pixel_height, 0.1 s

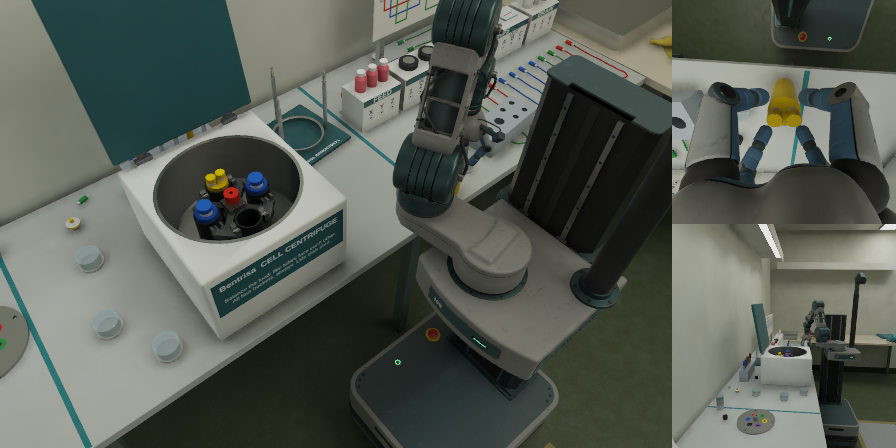R 291 936 986, 0 100 0, -100 0 6, 59, tips 0 -39 158, 39 0 157, 0 39 158, -38 0 157. Base. Camera 1053, -1 77 64, 100 1 0

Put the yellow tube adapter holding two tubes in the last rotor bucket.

R455160112500500500501t500500500i500500500m500500500r500500500 B500500500
